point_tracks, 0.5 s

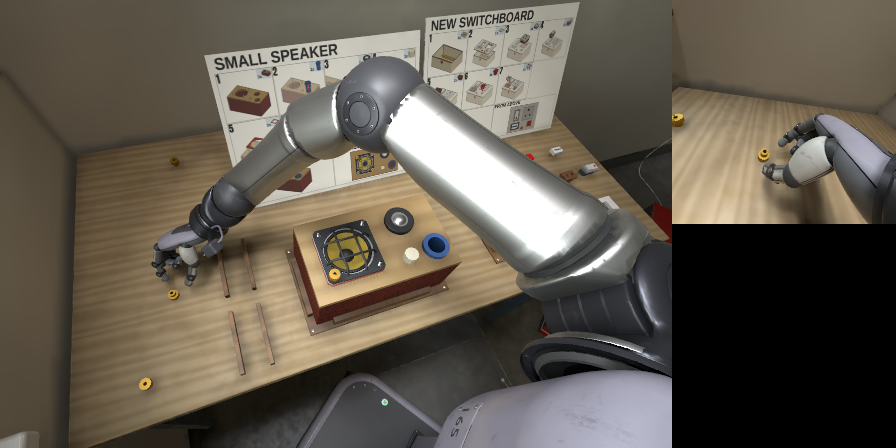R -283 96 603, -17 89 43, -98 -19 1, 17, tips 13 18 104, 13 60 105, 6 36 62, -8 34 55. Base. Camera 630, 9 -52 -85
0: (172.9, 216.7, 0.552)
1: (185.8, 279.2, 0.603)
2: (165.3, 275.2, 0.603)
3: (0.013, 0.018, 0.104)
4: (0.013, 0.060, 0.105)
5: (0.006, 0.036, 0.062)
6: (-0.008, 0.034, 0.055)
base: (0.000, 0.000, 0.000)

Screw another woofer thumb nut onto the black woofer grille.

0: (169.1, 228.4, 0.562)
1: (181.7, 288.9, 0.613)
2: (161.6, 284.9, 0.613)
4: (0.012, 0.060, 0.105)
5: (0.005, 0.036, 0.063)
